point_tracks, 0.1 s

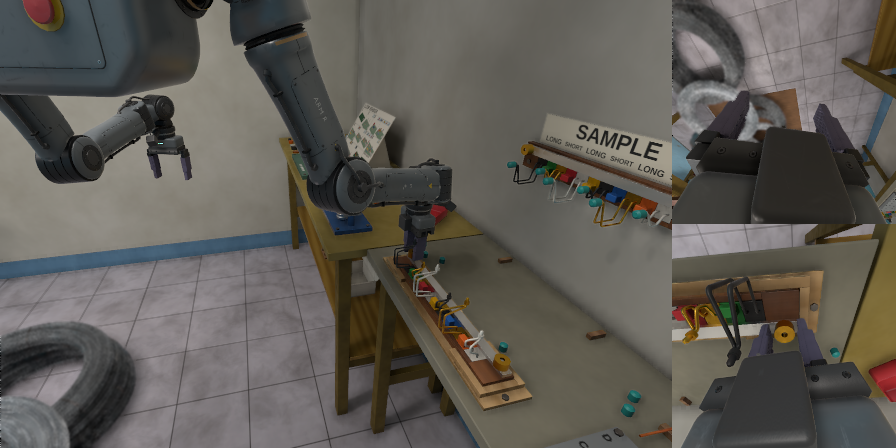R 213 75 973, 0 89 46, -34 -43 84, 37. L -526 -159 1142, 0 89 46, 99 7 -13, 94. Base. Camera 1387, 0 -89 -46
0: (416.9, 210.8, 0.918)
1: (418.0, 255.6, 0.949)
2: (407.1, 245.3, 0.997)
10: (163.7, 136.3, 1.087)
11: (188.5, 174.5, 1.134)
12: (155.6, 172.7, 1.149)
base: (0.000, 0.000, 0.000)

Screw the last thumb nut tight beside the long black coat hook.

0: (417.2, 210.7, 0.918)
1: (414.5, 252.1, 0.965)
2: (410.6, 248.5, 0.981)
10: (163.5, 136.3, 1.087)
11: (188.3, 174.5, 1.134)
12: (155.4, 172.7, 1.149)
